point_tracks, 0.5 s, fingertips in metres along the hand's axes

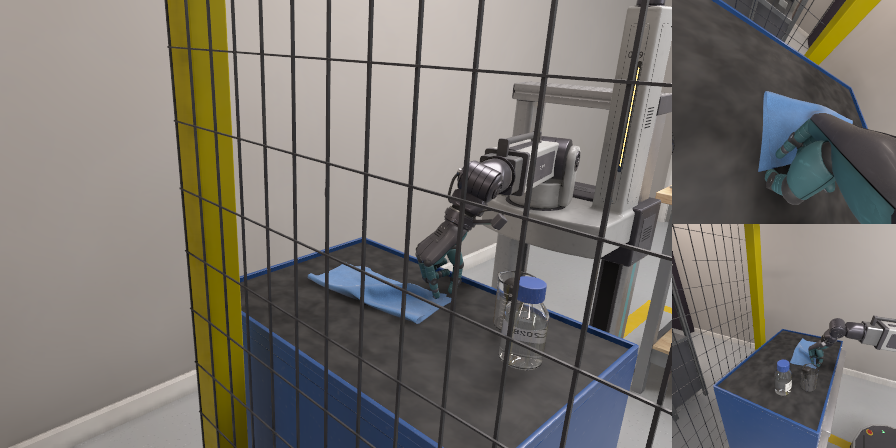R 216 133 1125, 16 91 38, -94 26 -23, 3, tips 21 29 122, 21 64 123, 6 30 87, -8 26 68, -18 29 65. Camera 519, 1 -94 -34
0: (435.5, 234.9, 1.079)
1: (445.7, 286.5, 1.127)
2: (435.7, 289.7, 1.122)
3 thumb: (0.021, 0.029, 0.122)
4 index: (0.021, 0.064, 0.123)
5 middle: (0.006, 0.030, 0.087)
6 ring: (-0.008, 0.026, 0.068)
7 little: (-0.018, 0.029, 0.065)

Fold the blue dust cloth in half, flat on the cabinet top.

0: (439.0, 235.5, 1.075)
1: (449.5, 287.0, 1.123)
2: (439.2, 290.4, 1.118)
4 index: (0.021, 0.065, 0.123)
5 middle: (0.006, 0.029, 0.087)
6 ring: (-0.009, 0.026, 0.069)
7 little: (-0.017, 0.029, 0.064)
